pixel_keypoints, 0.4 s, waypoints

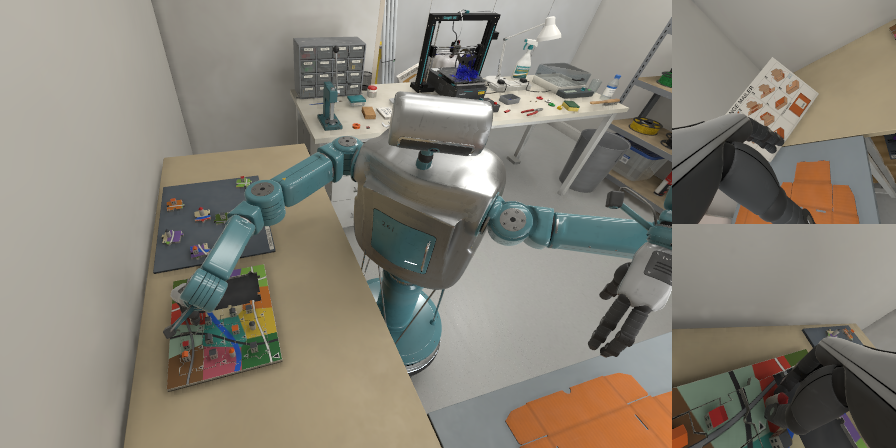R -354 230 821, -6 74 67, -72 -49 49, 4, tips 16 33 124, 16 59 125, 6 45 64. L 431 151 536, -5 73 68, 59 -53 62, 96, tips 15 12 123, 21 -106 124, 4 -106 125. Base. Camera 1578, 5 -73 -68

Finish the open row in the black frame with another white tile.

R345593502359641504355635500t501506499i501494498m500500500 L816567500 B500500500
